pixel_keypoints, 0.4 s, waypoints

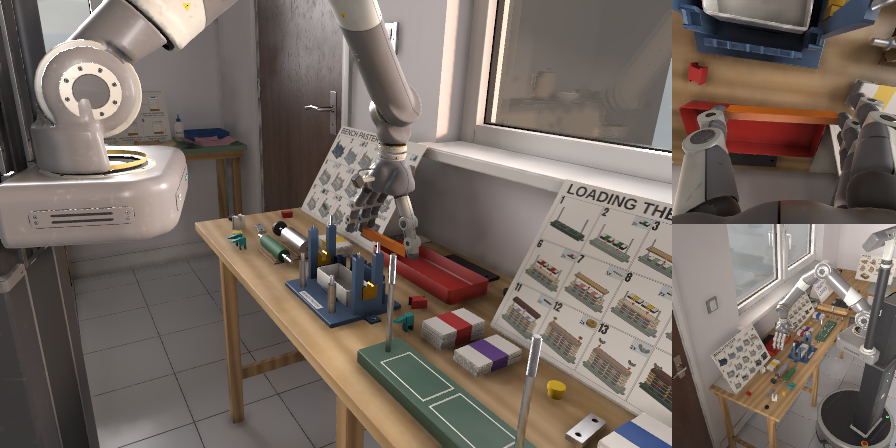R 111 25 1069, -3 94 35, -56 -30 77, 150, tips 0 -89 177, 30 95 176, 0 85 179, -30 94 176. Base. Camera 463, 2 -95 -32

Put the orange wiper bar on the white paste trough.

R542403511555499510525466513t500520505i500500500m500467506r500500500 B500500500
